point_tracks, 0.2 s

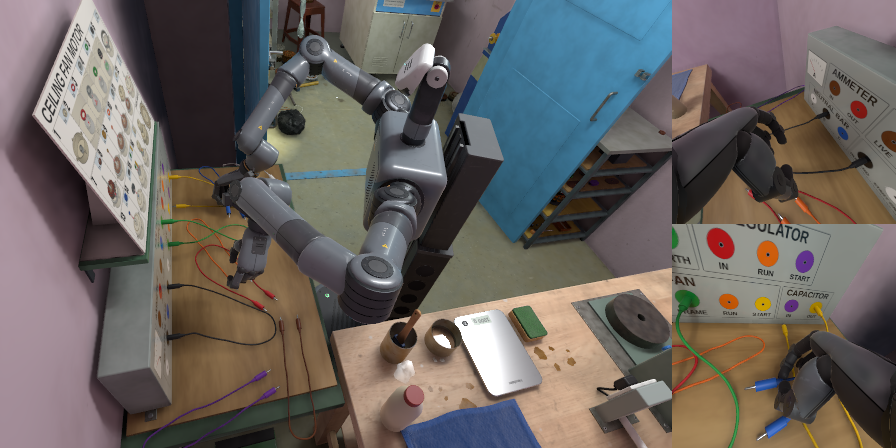R -354 -59 1200, -18 88 44, -95 -26 14, 0, tips 17 34 108, 24 50 109, 6 44 64, -13 42 57. L -253 114 901, -60 46 66, -19 -88 44, 18, tips 17 -22 108, 26 -70 109, 6 -44 75, -13 -40 67. Base. Camera 951, 16 -66 -74
0: (227.5, 169.8, 1.147)
1: (228.4, 205.6, 1.198)
2: (222.8, 204.0, 1.201)
3: (0.017, 0.034, 0.108)
4: (0.024, 0.050, 0.109)
5: (0.006, 0.044, 0.064)
6: (-0.013, 0.042, 0.057)
10: (253.4, 249.5, 0.822)
11: (230.6, 262.6, 0.909)
12: (231.6, 277.2, 0.893)
13: (0.017, -0.022, 0.108)
14: (0.026, -0.070, 0.109)
15: (0.006, -0.044, 0.075)
16: (-0.013, -0.040, 0.067)
base: (0.000, 0.000, 0.000)

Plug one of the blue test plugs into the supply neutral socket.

0: (229.2, 164.1, 1.121)
1: (232.1, 201.9, 1.166)
2: (226.9, 200.3, 1.173)
3: (0.018, 0.040, 0.106)
4: (0.024, 0.044, 0.105)
5: (0.006, 0.045, 0.064)
6: (-0.013, 0.043, 0.056)
10: (253.5, 249.7, 0.822)
11: (230.7, 262.7, 0.909)
12: (231.6, 277.4, 0.893)
